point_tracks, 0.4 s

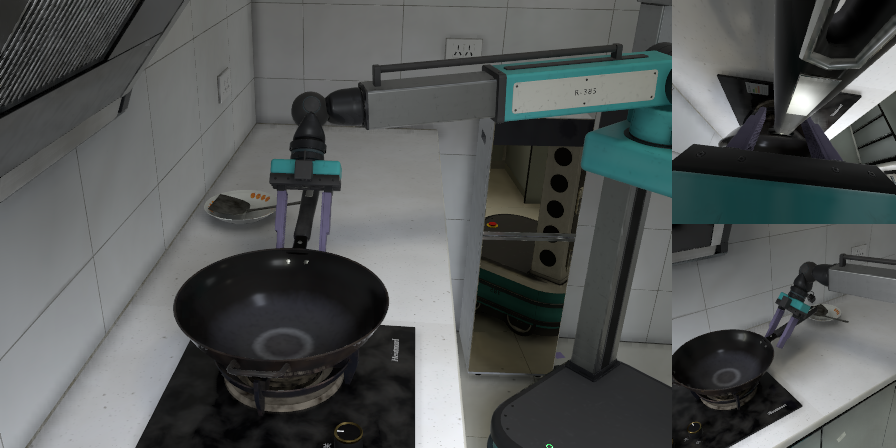R -64 47 1275, -6 98 -19, 99 4 -9, 66. Camera 719, 1 -91 -43
0: (304.4, 185.4, 1.298)
1: (276.8, 247.9, 1.279)
2: (323.6, 249.9, 1.271)

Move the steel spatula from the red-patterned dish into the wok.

0: (304.3, 153.0, 1.275)
1: (276.3, 216.2, 1.256)
2: (323.9, 218.1, 1.248)
